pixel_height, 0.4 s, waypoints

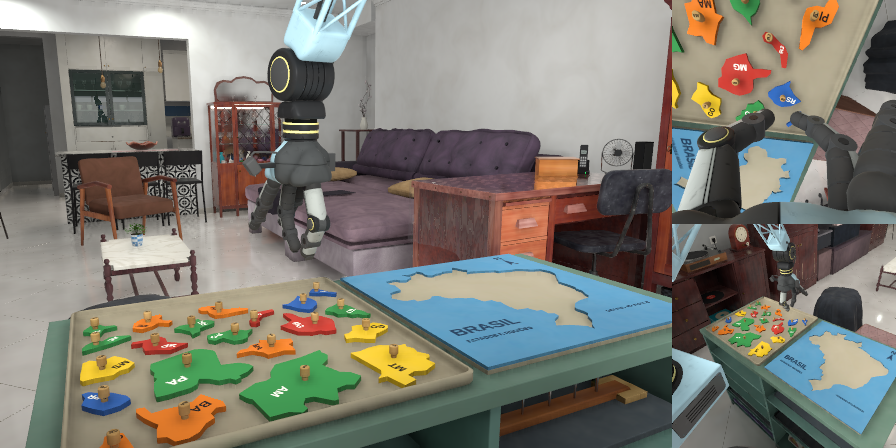R -63 201 885, -3 100 5, -54 -5 84, 20, tips 0 -25 175, 30 123 159, 0 19 177, -30 123 159. Base. Camera 326, 0 19 98, 100 1 0

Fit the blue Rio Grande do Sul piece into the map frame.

R300256099500500500484t500505499i500495505m500495499r500494505 B500500500
